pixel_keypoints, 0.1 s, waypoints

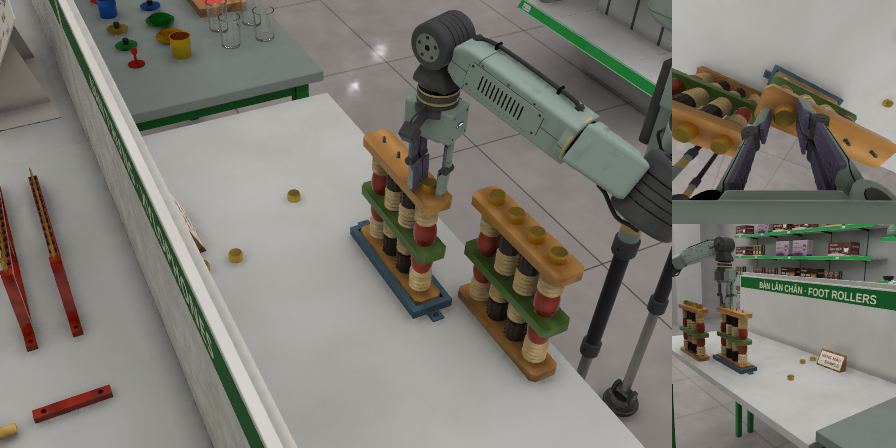R 152 -73 1261, 0 76 64, -78 -41 48, 32. Base. Camera 1021, 0 -77 -64

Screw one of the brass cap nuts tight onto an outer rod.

R598337500608432510576432490 B500500500
